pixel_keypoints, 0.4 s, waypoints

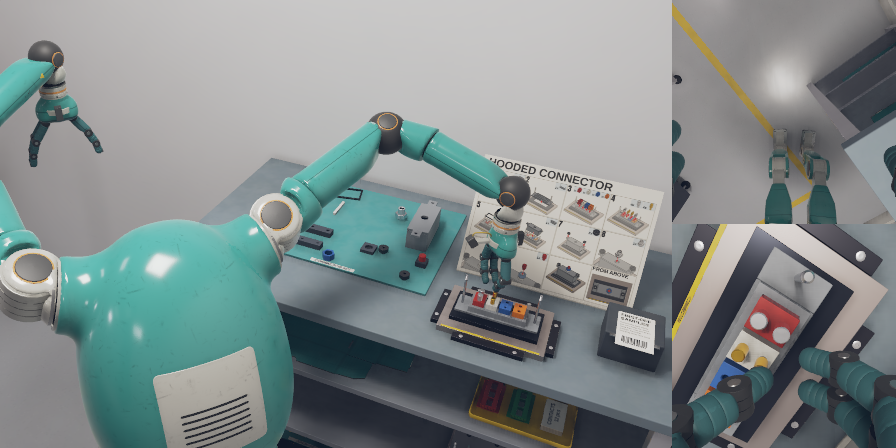R 359 132 1529, -4 84 54, -19 -54 82, 16, tips 0 -16 144, 12 18 147, -12 17 146. L -641 -168 1598, -4 84 55, 89 -22 40, 126, tips 0 75 145, 12 -74 147, -12 -74 147. Base. Camera 1031, 4 -84 -55

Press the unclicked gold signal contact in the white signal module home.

R665527502659600501652583504t500495502i500500500m500501500 L221323500
